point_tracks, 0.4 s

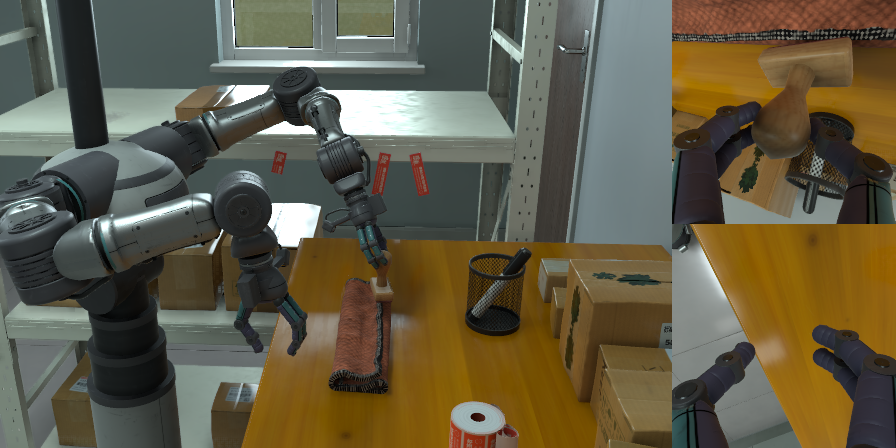R -69 138 838, 18 93 32, 94 -7 -32, 33, tips 0 -22 96, 8 21 97, -8 22 97. L 73 56 1157, 39 92 -8, 34 -7 94, 23, tips 0 17 96, 8 -18 97, -8 -17 96. Camera 589, 0 -93 -37
0: (252.1, 246.7, 0.800)
1: (253.8, 343.6, 0.846)
2: (295.9, 342.7, 0.829)
3: (0.000, -0.022, 0.096)
4: (0.008, 0.021, 0.097)
5: (-0.008, 0.022, 0.097)
10: (351.8, 189.1, 1.166)
11: (385.1, 257.0, 1.177)
12: (377.4, 260.1, 1.137)
13: (0.000, 0.017, 0.096)
14: (0.008, -0.018, 0.097)
15: (-0.008, -0.017, 0.096)

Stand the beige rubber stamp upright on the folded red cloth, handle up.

0: (252.0, 247.0, 0.800)
1: (253.7, 343.8, 0.846)
2: (295.9, 342.9, 0.830)
3: (0.000, -0.023, 0.096)
4: (0.008, 0.022, 0.097)
10: (338.4, 205.1, 1.135)
11: (367.6, 277.4, 1.133)
12: (359.5, 279.5, 1.108)
13: (0.000, 0.000, 0.089)
14: (0.008, -0.003, 0.092)
15: (-0.008, -0.004, 0.092)
